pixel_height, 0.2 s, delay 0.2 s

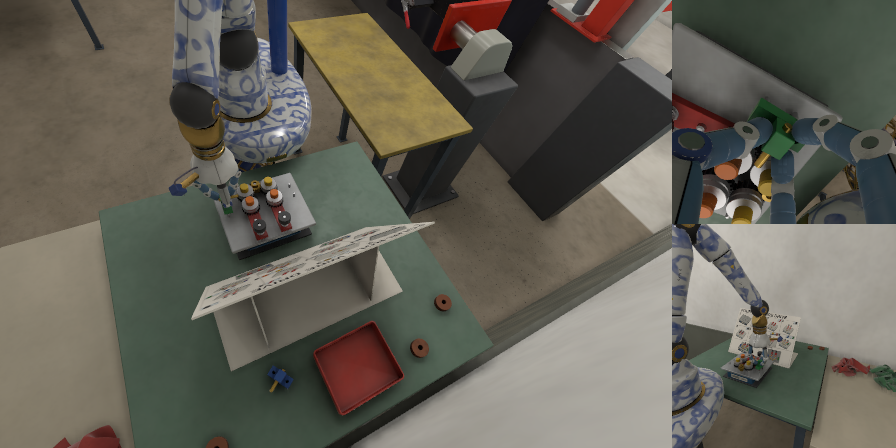R -185 618 430, 0 100 0, -45 1 90, 18, tips 0 -18 146, 14 7 145, -15 7 146. Base. Camera 725, 10 85 52, 99 -12 0

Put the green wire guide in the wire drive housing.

R222196106500496500485t500506497i496496498m505495497 B500500500
